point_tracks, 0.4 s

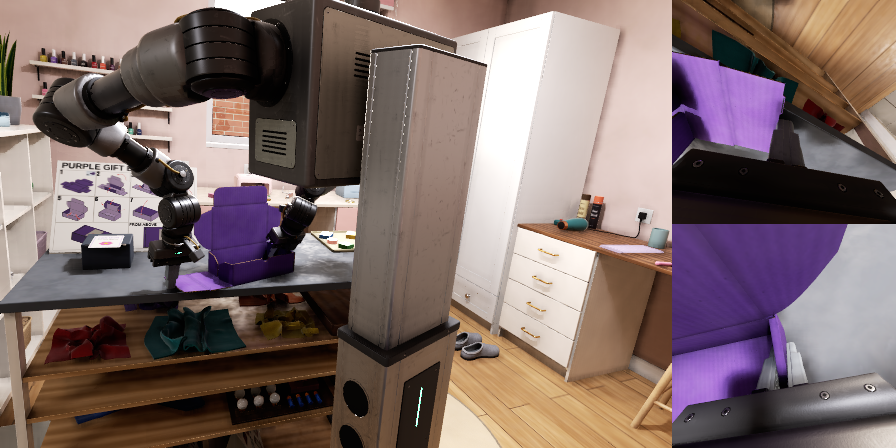R -200 101 1290, -48 66 57, 70 -11 71, 9. L -425 151 1022, -27 87 41, -74 8 -67, 0. Base. Camera 1238, 9 -97 -23
0: (288.5, 229.9, 1.221)
1: (269.7, 254.9, 1.279)
2: (277.0, 253.4, 1.300)
10: (174.7, 242.0, 0.973)
11: (165.6, 282.6, 1.015)
12: (173.5, 281.2, 1.028)
base: (0.000, 0.000, 0.000)

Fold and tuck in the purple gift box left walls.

0: (288.3, 231.4, 1.222)
1: (269.6, 256.0, 1.281)
2: (276.6, 254.6, 1.301)
10: (175.7, 234.6, 0.970)
11: (168.7, 275.8, 1.014)
12: (176.1, 273.5, 1.029)
